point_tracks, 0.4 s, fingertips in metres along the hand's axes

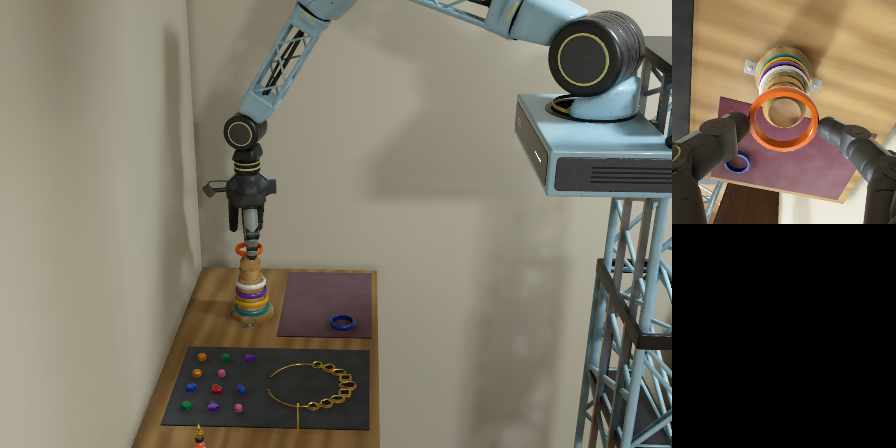R -202 43 2140, 0 92 39, -18 -38 91, 60, tips 0 -43 176, 30 104 171, 0 40 178, -30 102 172. Camera 1059, 0 -92 -39
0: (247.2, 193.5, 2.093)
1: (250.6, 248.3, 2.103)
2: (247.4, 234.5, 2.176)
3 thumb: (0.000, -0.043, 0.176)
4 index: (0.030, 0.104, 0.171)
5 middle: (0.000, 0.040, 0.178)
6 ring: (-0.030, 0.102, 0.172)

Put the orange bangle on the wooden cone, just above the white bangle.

0: (248.0, 200.3, 2.101)
1: (251.0, 253.5, 2.118)
2: (248.3, 242.1, 2.177)
3 thumb: (0.000, -0.039, 0.175)
4 index: (0.030, 0.103, 0.172)
5 middle: (0.000, 0.033, 0.177)
6 ring: (-0.030, 0.103, 0.172)
